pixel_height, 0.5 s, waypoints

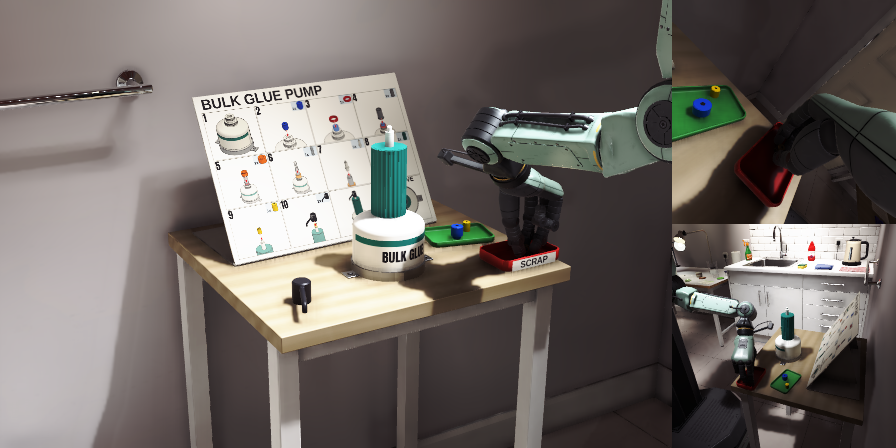R 318 580 1499, 5 100 5, 72 -7 69, 9, tips 19 42 149, 30 71 150, 8 68 150, -14 52 67. Camera 607, 0 34 94, 100 1 0

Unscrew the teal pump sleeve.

R519208091500502500522t500488500i500510500m500514500r501497512
